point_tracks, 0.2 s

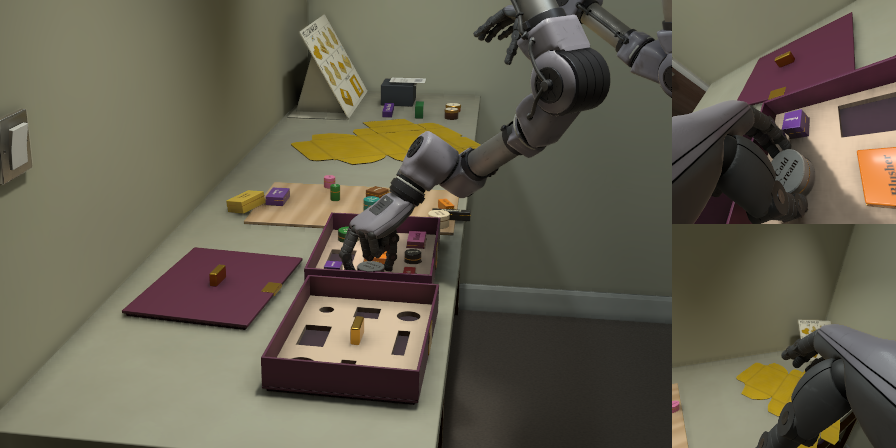R 358 -401 2162, -56 76 33, -43 -61 66, 96, tips 15 -12 123, 26 105 124, 5 106 125, -16 106 122, -40 102 103. L 62 76 1705, 1 94 34, 93 -13 34, 51, tips 15 -14 124, 23 -80 126, 5 -79 126, -12 -42 56, -28 -39 51. Base. Camera 676, 0 -94 -33
0: (527.1, 1.2, 2.122)
1: (507.8, 58.3, 2.124)
2: (480.1, 33.1, 2.201)
3: (0.015, -0.012, 0.123)
4: (0.026, 0.105, 0.124)
5: (0.005, 0.106, 0.125)
6: (-0.016, 0.106, 0.122)
7: (-0.040, 0.102, 0.103)
10: (370.3, 201.8, 1.665)
11: (388.0, 263.0, 1.717)
12: (351.3, 268.7, 1.693)
13: (0.015, -0.014, 0.124)
14: (0.023, -0.080, 0.126)
15: (0.005, -0.079, 0.126)
16: (-0.012, -0.042, 0.056)
17: (-0.028, -0.039, 0.051)
base: (0.000, 0.000, 0.000)

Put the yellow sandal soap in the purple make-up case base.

10: (370.3, 201.5, 1.664)
11: (389.9, 262.5, 1.718)
12: (349.4, 268.7, 1.691)
13: (0.015, -0.010, 0.124)
14: (0.024, -0.083, 0.126)
15: (0.005, -0.083, 0.126)
16: (-0.012, -0.041, 0.061)
17: (-0.027, -0.038, 0.057)
